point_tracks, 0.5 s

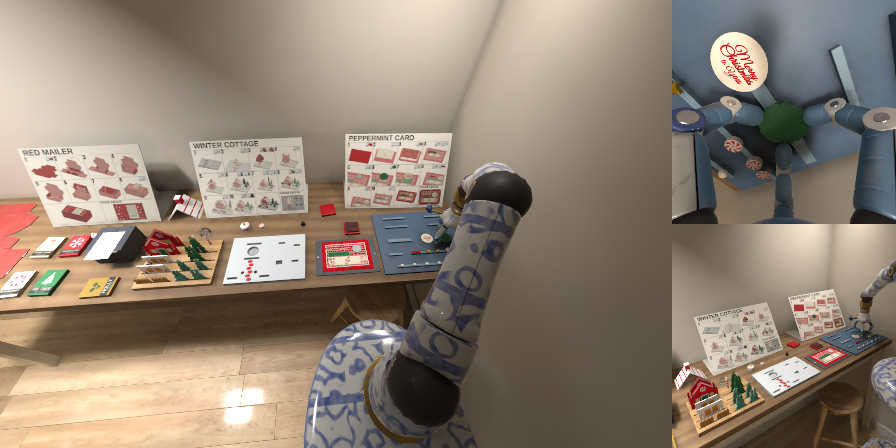R 412 51 893, 0 65 76, 83 -42 37, 44, tips 0 -31 132, 25 14 133, -26 15 132. Base. Head -5 49. Camera 726, 0 -65 -76
0: (455.2, 215.0, 0.803)
1: (437.3, 240.1, 0.882)
2: (448.3, 232.6, 0.905)
3: (0.000, -0.031, 0.132)
4: (0.025, 0.014, 0.133)
5: (-0.026, 0.015, 0.132)
base: (0.000, 0.000, 0.000)
head: (-0.086, 0.858)

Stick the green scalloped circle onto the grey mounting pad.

0: (450.0, 211.4, 0.782)
1: (433.5, 236.5, 0.864)
2: (442.2, 230.7, 0.882)
3: (0.000, -0.030, 0.132)
4: (0.022, 0.013, 0.131)
5: (-0.025, 0.014, 0.132)
